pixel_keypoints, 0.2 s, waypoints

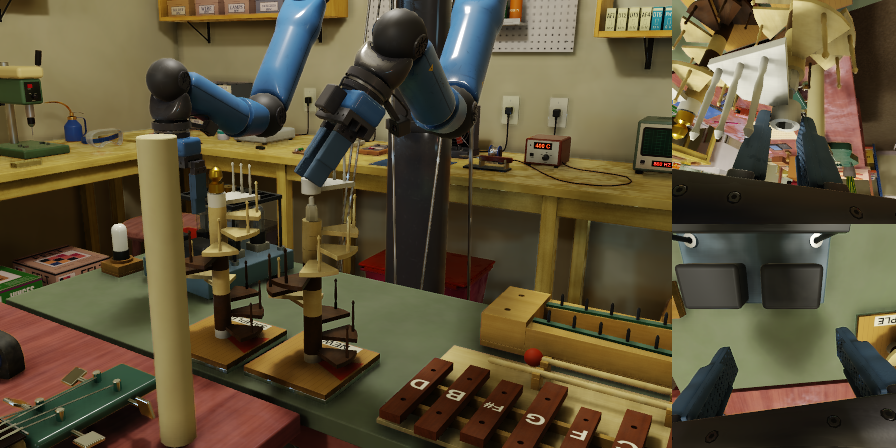R -295 -38 1182, 0 96 26, 87 13 -47, 94. L -33 -71 876, -54 84 -2, 41 24 -88, 27. Camera 461, 0 -96 -26

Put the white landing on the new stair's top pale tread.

R337371500 L522315501480427505470420496
